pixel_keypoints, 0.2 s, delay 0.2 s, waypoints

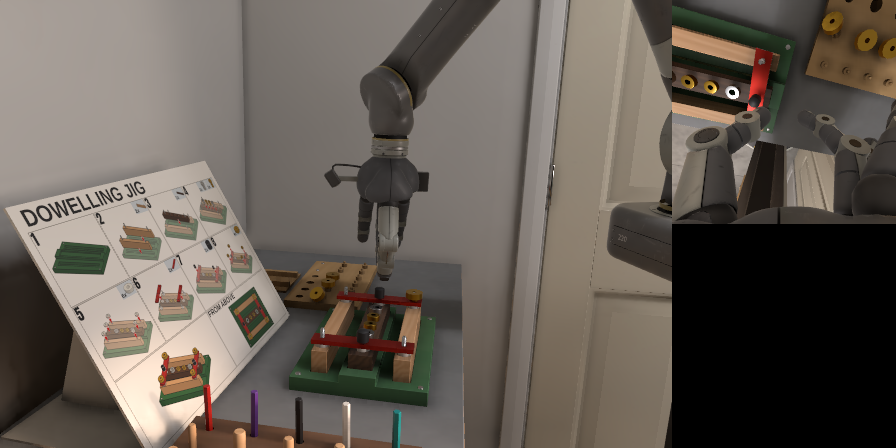R 79 62 946, -4 98 22, 1 -22 98, 33, tips 0 -29 175, 30 124 157, 0 27 178, -30 116 164. Base. Camera 1243, 2 -97 -23

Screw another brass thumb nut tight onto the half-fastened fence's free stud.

R523440552531546561512536540t500501500i500500500m500499500r500508492 B500500500
